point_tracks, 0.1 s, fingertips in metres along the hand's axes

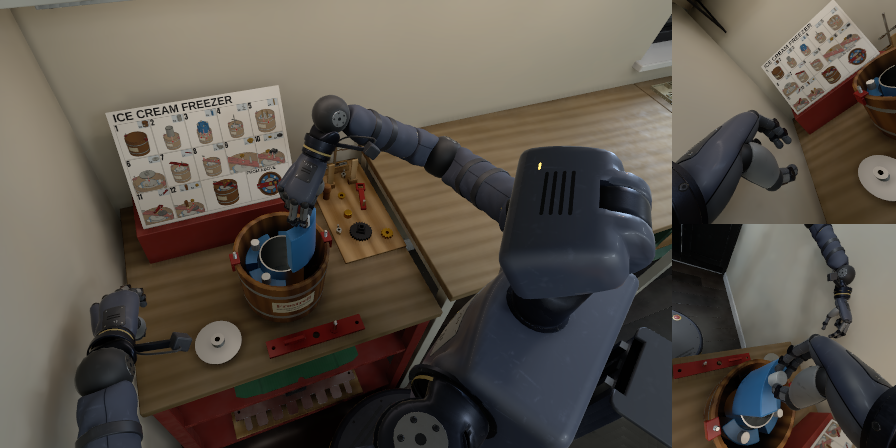R -67 -15 922, -13 61 78, -44 68 -59, 14, tips 15 31 124, 24 61 125, 6 59 125, -10 43 56, -22 41 51. L -369 173 815, -17 33 93, 29 92 -27, 32, tips 14 -24 124, 24 -70 125, 6 -71 125, -10 -40 66, -21 -39 60. Base. Camera 1063, 6 -62 -78
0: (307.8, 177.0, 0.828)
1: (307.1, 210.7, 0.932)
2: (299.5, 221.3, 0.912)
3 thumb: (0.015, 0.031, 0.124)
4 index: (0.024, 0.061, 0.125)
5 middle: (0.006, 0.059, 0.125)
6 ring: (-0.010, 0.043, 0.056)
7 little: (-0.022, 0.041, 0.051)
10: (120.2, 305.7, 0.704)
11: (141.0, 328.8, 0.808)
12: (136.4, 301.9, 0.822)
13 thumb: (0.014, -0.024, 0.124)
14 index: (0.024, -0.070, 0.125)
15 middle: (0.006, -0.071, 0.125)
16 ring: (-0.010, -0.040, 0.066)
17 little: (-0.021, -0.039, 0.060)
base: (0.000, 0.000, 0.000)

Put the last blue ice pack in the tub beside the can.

0: (315.3, 186.9, 0.842)
1: (312.4, 221.1, 0.942)
2: (307.9, 227.5, 0.930)
3 thumb: (0.016, 0.047, 0.119)
4 index: (0.022, 0.054, 0.123)
5 middle: (0.005, 0.052, 0.122)
7 little: (-0.021, 0.041, 0.051)
10: (120.1, 305.9, 0.704)
11: (140.8, 329.0, 0.808)
12: (136.3, 302.0, 0.822)
13 thumb: (0.015, -0.024, 0.124)
14 index: (0.024, -0.071, 0.125)
17 little: (-0.022, -0.039, 0.059)
